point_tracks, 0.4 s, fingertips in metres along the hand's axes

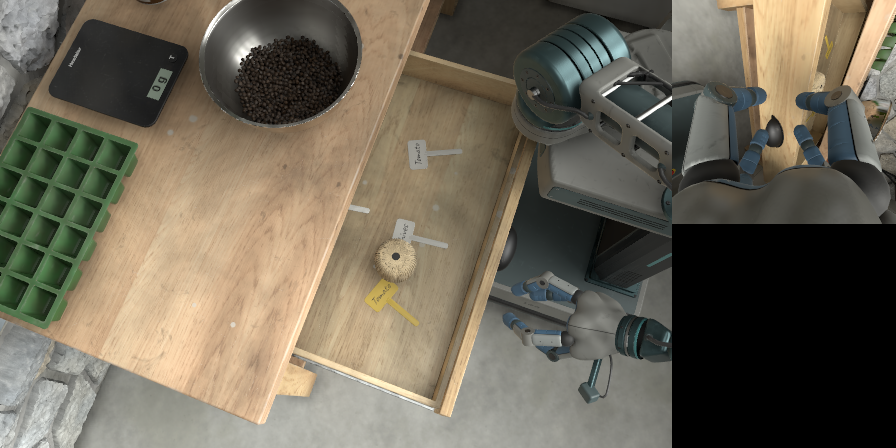R 308 139 986, -67 -12 73, -22 -91 -36, 59, tips 0 -44 158, 34 0 157, 0 34 158, -47 0 158. Camera 1112, -8 -28 -96
0: (596.2, 326.5, 0.898)
1: (526.1, 328.8, 1.000)
2: (520.8, 287.5, 0.972)
3 thumb: (0.000, -0.044, 0.158)
4 index: (0.034, 0.000, 0.157)
5 middle: (0.000, 0.034, 0.158)
6 ring: (-0.047, 0.000, 0.158)

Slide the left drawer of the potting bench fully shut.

0: (567.1, 330.0, 0.974)
1: (504.4, 327.3, 1.074)
2: (501.0, 295.7, 1.052)
3 thumb: (0.000, -0.036, 0.158)
4 index: (0.026, 0.000, 0.157)
5 middle: (0.000, 0.026, 0.158)
6 ring: (-0.037, 0.000, 0.158)
